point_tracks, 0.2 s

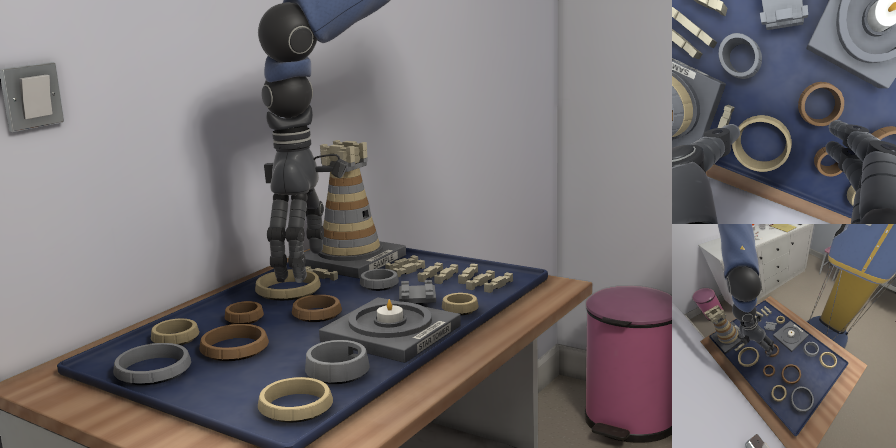R -53 50 1437, 9 96 26, -27 28 -92, 117, tips 0 -70 177, 15 69 179, -15 69 178. Base. Camera 515, -7 -96 -27
0: (295.3, 181.9, 1.405)
1: (314.5, 241.2, 1.500)
2: (289.3, 267.0, 1.373)
3: (0.000, -0.070, 0.177)
4: (0.015, 0.069, 0.179)
5: (-0.015, 0.069, 0.178)
base: (0.000, 0.000, 0.000)

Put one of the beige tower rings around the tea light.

0: (283.2, 183.4, 1.436)
1: (298.2, 240.9, 1.534)
2: (279.9, 266.8, 1.404)
3: (0.000, -0.071, 0.177)
